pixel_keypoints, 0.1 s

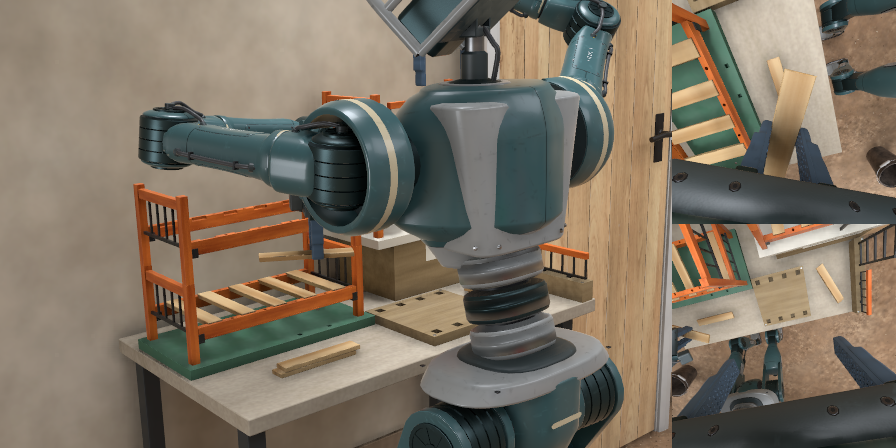R 209 -285 1713, 4 97 22, 79 -16 58, 110. L -35 47 1587, 3 97 23, 13 23 -97, 29. Base. Camera 1406, -4 -97 -23

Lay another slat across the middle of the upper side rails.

R605186500 L472404504474505507475498500
